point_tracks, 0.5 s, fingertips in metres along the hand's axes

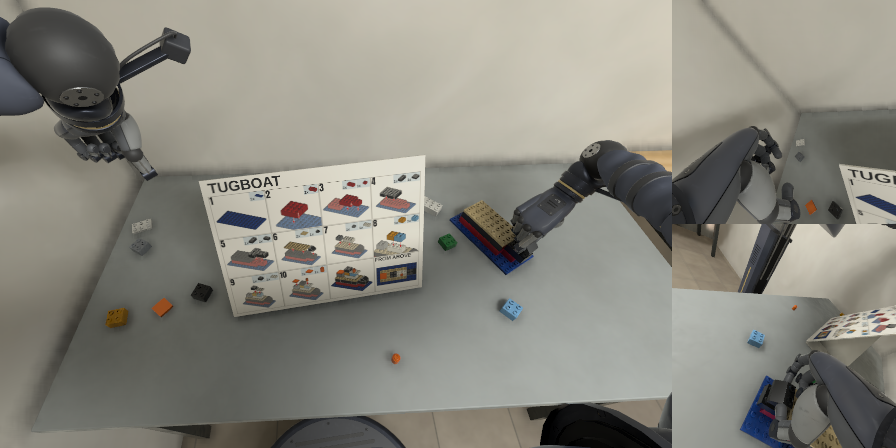R 430 49 719, 0 62 78, -87 39 -31, 16, tips 17 25 107, 19 67 108, 6 45 63, -10 43 56, -22 42 51. L -294 -87 472, 0 60 80, 73 54 -41, 22, tips 16 -21 107, 17 -73 107, 6 -44 74, -10 -40 66, -21 -39 60. Base. Camera 665, 0 -61 -79
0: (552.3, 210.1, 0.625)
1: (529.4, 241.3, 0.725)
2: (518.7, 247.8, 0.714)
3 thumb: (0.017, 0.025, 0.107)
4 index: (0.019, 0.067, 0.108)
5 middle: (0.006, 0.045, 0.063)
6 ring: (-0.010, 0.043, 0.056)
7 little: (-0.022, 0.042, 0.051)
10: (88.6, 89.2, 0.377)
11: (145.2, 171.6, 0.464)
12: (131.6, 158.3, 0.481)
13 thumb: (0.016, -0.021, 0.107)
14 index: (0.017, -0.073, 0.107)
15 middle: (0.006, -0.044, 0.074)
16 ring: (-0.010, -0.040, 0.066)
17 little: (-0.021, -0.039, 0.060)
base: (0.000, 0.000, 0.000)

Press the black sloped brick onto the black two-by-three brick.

0: (550.1, 212.7, 0.631)
1: (525.8, 244.5, 0.728)
2: (519.6, 248.3, 0.722)
3 thumb: (0.017, 0.031, 0.104)
4 index: (0.019, 0.059, 0.104)
6 ring: (-0.011, 0.043, 0.055)
7 little: (-0.021, 0.042, 0.051)
10: (88.3, 89.3, 0.376)
11: (145.2, 171.8, 0.463)
12: (131.4, 158.4, 0.481)
16 ring: (-0.010, -0.041, 0.066)
